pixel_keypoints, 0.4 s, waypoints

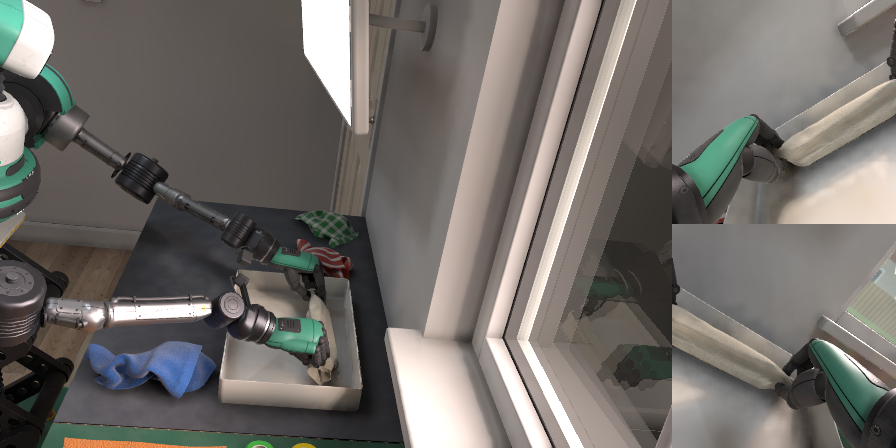R -34 256 1213, 30 77 56, 95 -30 -9, 0, tips 14 39 123, 17 53 125, 6 45 63, -10 43 56, -22 42 51. L -46 166 1396, 29 90 32, -96 28 10, 0, tips 7 -45 121, 17 -55 125, 6 -45 63, -10 -43 56, -22 -42 51. Base. Camera 808, 13 -89 -44

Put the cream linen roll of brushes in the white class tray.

R465643504484711503494706502t503518493i503483492m500500500r500500500l500500500 L465545503480620503489617503t511485495i503517492m500500500r500500500l500500500 B500500500
